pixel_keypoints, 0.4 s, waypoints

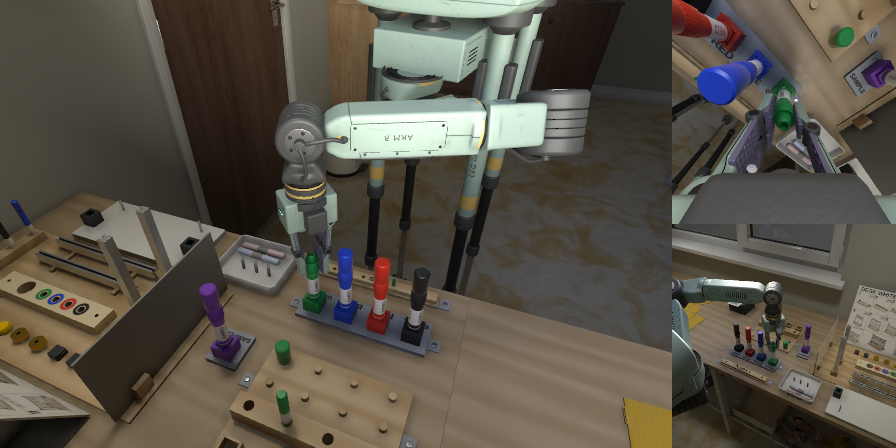R -43 67 704, 2 79 62, -92 26 -31, 23. Base. Camera 1355, -2 -78 -62

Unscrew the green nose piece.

R470472501476550502473561499 B500500500
